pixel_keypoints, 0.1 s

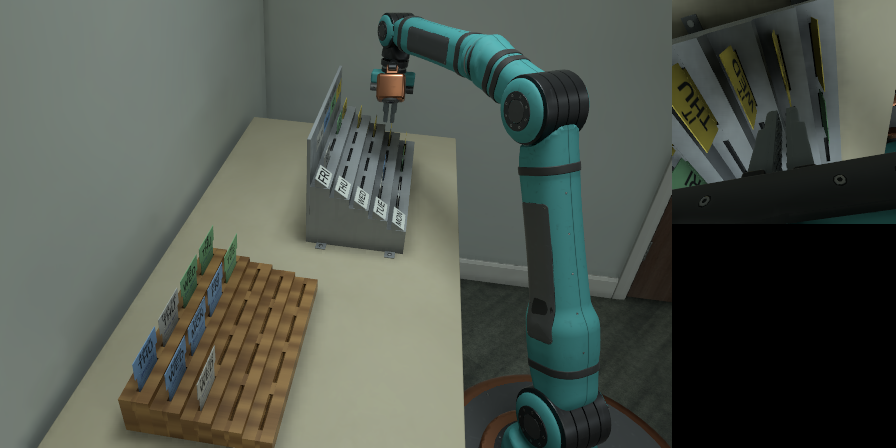R 142 -285 1534, -6 88 47, 99 12 -11, 6. Base. Camera 812, 4 -82 -58

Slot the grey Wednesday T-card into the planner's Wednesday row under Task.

R550270459539338460553341460 B500500500
